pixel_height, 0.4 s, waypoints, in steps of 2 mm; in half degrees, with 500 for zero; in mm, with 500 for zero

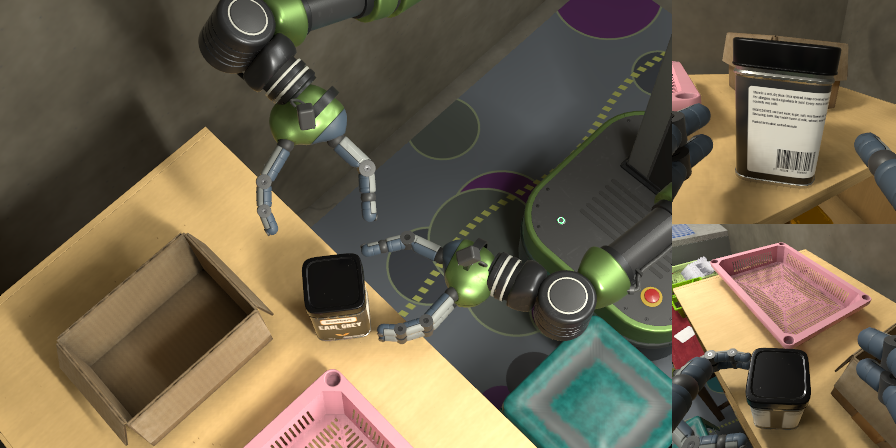R -130 1060 497, 7 46 -88, -98 -13 -15, 101, tips 0 -59 145, 12 58 147, -12 58 146. L -68 1217 460, -98 0 -17, -17 0 98, 99, tips 0 59 146, 12 -58 147, -12 -58 147. Camera 2421, -9 91 41, 99 10 0

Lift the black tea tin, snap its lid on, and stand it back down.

R319215681t500501500i500500500 L425278605500500501501t500500500i500500500m500499500
